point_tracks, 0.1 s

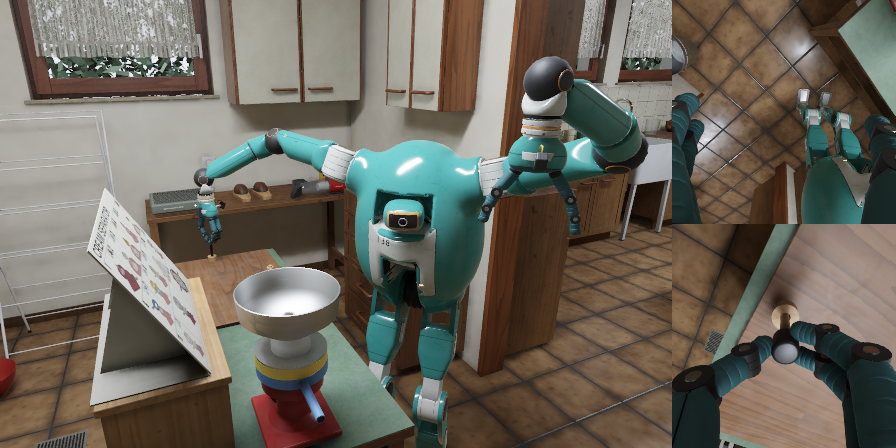R -476 57 1682, 1 95 31, 84 16 -52, 12, tips 0 -16 145, 12 13 146, -12 13 147. L 340 -8 788, 1 95 33, -93 -12 36, 126, tips 0 75 145, 12 -74 147, -12 -74 147. Base. Camera 685, -1 -95 -32
0: (206.0, 207.5, 1.645)
1: (206.1, 237.2, 1.691)
2: (212.0, 238.8, 1.674)
3: (0.000, -0.016, 0.145)
4: (0.012, 0.013, 0.146)
5: (-0.012, 0.013, 0.147)
10: (537.0, 150.7, 0.749)
11: (484.2, 213.9, 0.815)
12: (573.6, 223.2, 0.762)
13: (0.000, 0.075, 0.145)
14: (0.012, -0.074, 0.147)
15: (-0.012, -0.074, 0.147)
base: (0.000, 0.000, 0.000)

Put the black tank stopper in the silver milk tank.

0: (205.4, 202.2, 1.639)
1: (206.7, 232.5, 1.681)
2: (210.3, 233.5, 1.671)
3: (0.000, -0.006, 0.142)
4: (0.012, 0.005, 0.143)
5: (-0.012, 0.006, 0.144)
10: (537.1, 150.7, 0.749)
11: (484.3, 213.9, 0.814)
12: (573.7, 223.2, 0.762)
